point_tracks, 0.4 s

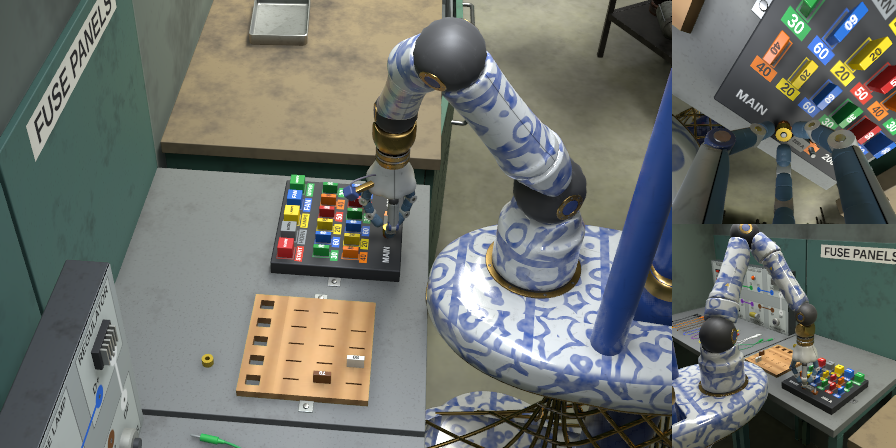R 97 -1 1710, -1 74 67, -9 -67 74, 24, tips 0 -21 146, 16 10 147, -17 10 147. Base. Camera 1212, 1 -74 -68
0: (390.6, 171.7, 1.629)
1: (388.8, 230.2, 1.693)
2: (385.8, 214.4, 1.726)
3: (0.000, -0.021, 0.146)
4: (0.016, 0.010, 0.147)
5: (-0.017, 0.010, 0.147)
base: (0.000, 0.000, 0.000)

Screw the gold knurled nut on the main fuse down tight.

0: (390.5, 172.7, 1.631)
1: (388.4, 229.6, 1.698)
2: (386.0, 216.9, 1.724)
3: (0.000, -0.012, 0.146)
4: (0.014, 0.008, 0.146)
5: (-0.016, 0.009, 0.146)
